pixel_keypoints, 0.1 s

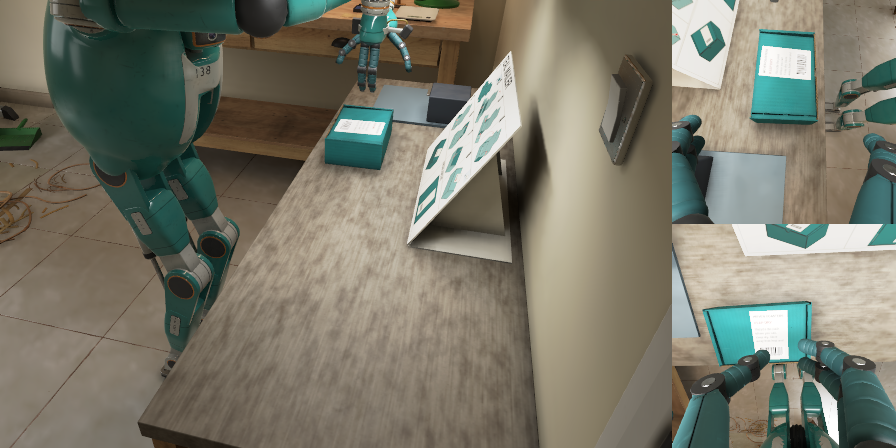R 76 -323 1161, -4 82 58, -22 56 -80, 30, tips 0 -24 146, 12 23 146, -12 23 147. L 98 -411 1339, -14 99 4, -98 -15 16, 126, tips 0 92 134, 12 -90 136, -12 -91 136. Base. Camera 1383, 2 -82 -57

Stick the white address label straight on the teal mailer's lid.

done
